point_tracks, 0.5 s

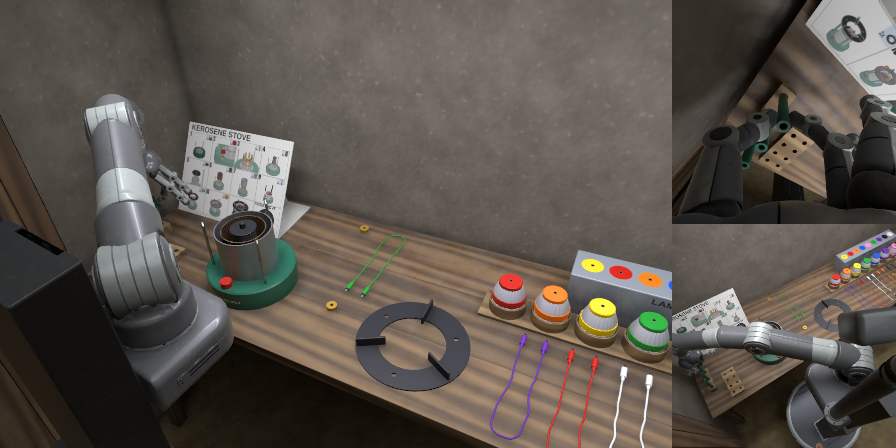R -569 -75 1615, 8 81 58, 99 -13 4, 11, tips 0 -19 175, 30 105 172, 0 15 177, -30 104 172. Base. Camera 1764, -8 -81 -58
0: (140.4, 165.1, 1.545)
1: (146.8, 199.5, 1.615)
2: (157.0, 198.2, 1.616)
3: (0.000, -0.019, 0.175)
4: (0.030, 0.105, 0.172)
5: (0.000, 0.015, 0.177)
6: (-0.030, 0.104, 0.172)
base: (0.000, 0.000, 0.000)

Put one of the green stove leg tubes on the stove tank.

0: (137.8, 149.9, 1.500)
1: (146.8, 185.7, 1.569)
2: (153.4, 184.7, 1.570)
3: (0.000, -0.007, 0.171)
4: (0.030, 0.095, 0.176)
5: (0.000, -0.003, 0.170)
6: (-0.030, 0.095, 0.176)
